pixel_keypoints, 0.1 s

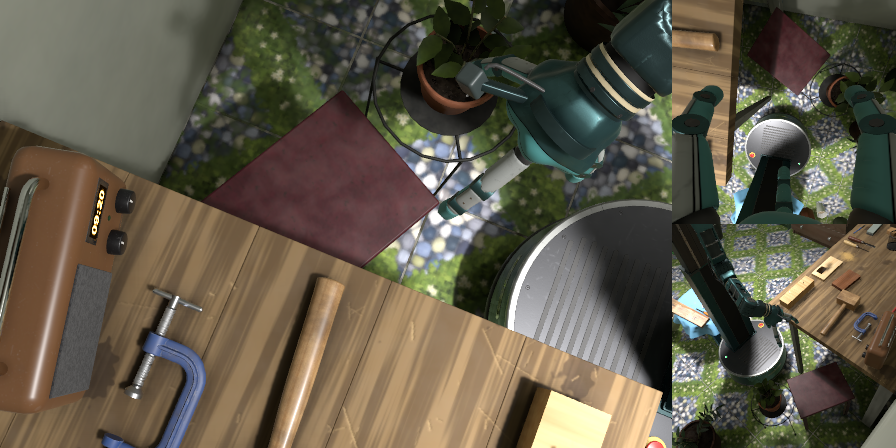R 166 -74 691, -24 16 96, 66 -70 28, 148, tips 0 -84 153, 73 42 153, -73 42 153. Camera 822, 2 -15 -99

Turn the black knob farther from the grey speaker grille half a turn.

hold
